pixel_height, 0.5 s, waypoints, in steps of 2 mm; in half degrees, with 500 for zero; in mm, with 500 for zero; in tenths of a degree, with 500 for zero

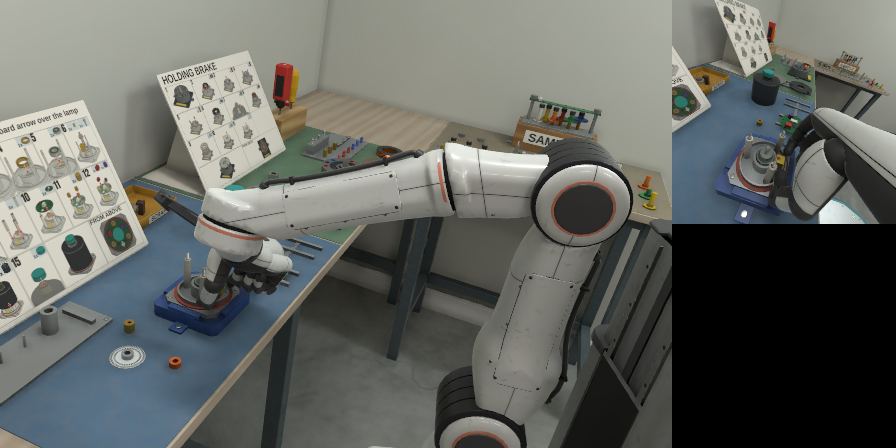R -112 596 851, -27 95 16, 43 -3 90, 16, tips 25 40 155, 25 91 156, 9 63 96, -14 60 84, -31 57 76. Base. Camera 1489, 6 45 89, 99 -14 0

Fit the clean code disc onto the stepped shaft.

R224291450500500500497t499503500i500499501m500499508r500497509l501499508 B500500500
